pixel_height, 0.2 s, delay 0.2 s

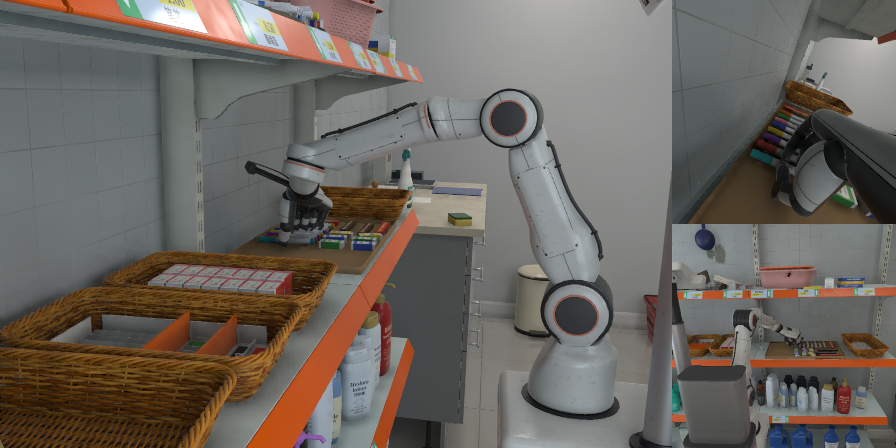R -115 345 1539, -25 93 26, 21 -21 96, 0, tips 24 52 154, 26 81 157, 9 62 94, -14 58 83, -30 58 75. Base. Camera 357, 0 19 98, 100 -1 0

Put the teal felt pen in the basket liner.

R279231044500500500500t500504498i500496497m500501496r499502496l500501497 B500500500
